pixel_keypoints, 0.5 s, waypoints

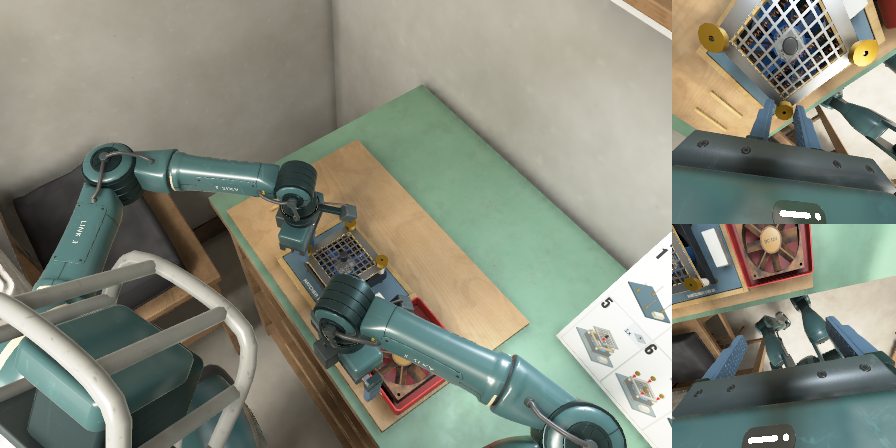R 17 212 870, 3 54 84, 58 68 -46, 110. L -57 47 1096, 3 54 84, -32 80 -50, 29. Base. Camera 1854, -3 -54 -84

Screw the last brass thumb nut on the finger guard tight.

R509659500 L464483500479545503460524497 B500500500
